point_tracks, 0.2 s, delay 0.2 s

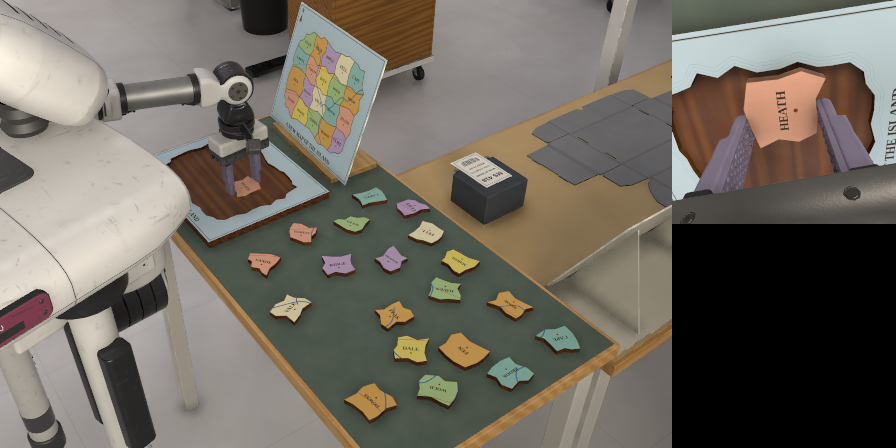R -188 -84 1559, 1 78 62, -76 41 -50, 51. Base. Camera 973, -1 -78 -62
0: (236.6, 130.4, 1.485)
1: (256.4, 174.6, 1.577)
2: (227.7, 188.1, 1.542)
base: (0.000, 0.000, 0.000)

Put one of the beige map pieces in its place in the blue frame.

0: (236.2, 135.7, 1.499)
1: (253.7, 179.9, 1.590)
2: (229.6, 191.9, 1.558)
